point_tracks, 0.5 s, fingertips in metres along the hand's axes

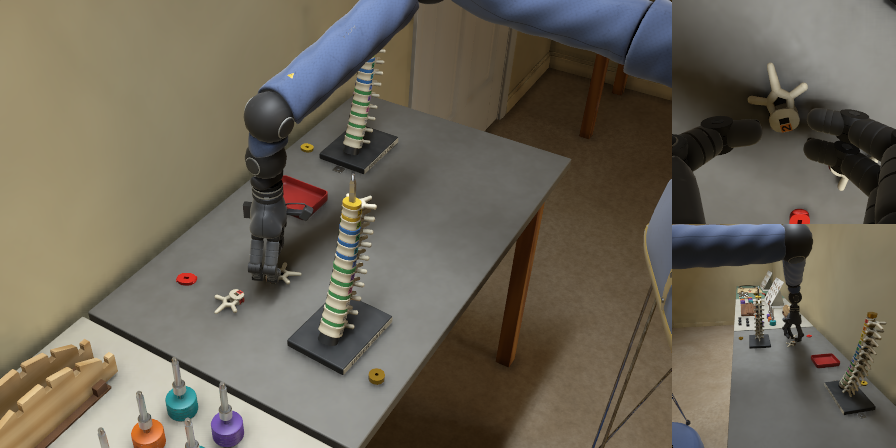R -130 84 1734, 0 78 62, -16 61 -77, 38, tips 0 -31 159, 15 29 160, -15 30 160. Base. Camera 1183, 0 -78 -62
0: (268.3, 218.1, 1.660)
1: (274.0, 255.2, 1.757)
2: (267.8, 273.8, 1.712)
3 thumb: (0.000, -0.031, 0.159)
4 index: (0.015, 0.029, 0.160)
5 middle: (-0.015, 0.030, 0.160)
base: (0.000, 0.000, 0.000)

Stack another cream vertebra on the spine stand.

0: (269.0, 230.6, 1.681)
1: (274.5, 266.7, 1.778)
2: (268.4, 285.3, 1.733)
